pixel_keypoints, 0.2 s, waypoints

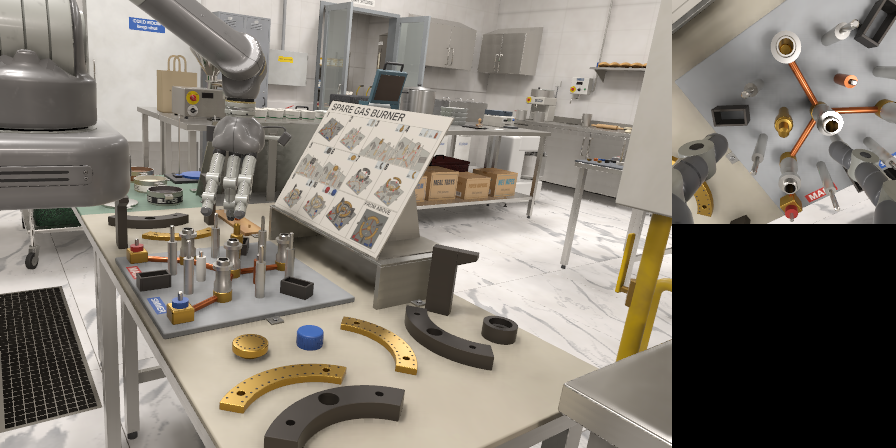R -202 -44 1069, -8 96 26, -3 26 -96, 101, tips 0 -68 176, 30 125 157, 0 56 178, -30 125 157. Base. Camera 405, 8 -96 -27

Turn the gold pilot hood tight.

R403381501401459492402477511t500509500i500500500m500488500r500499500
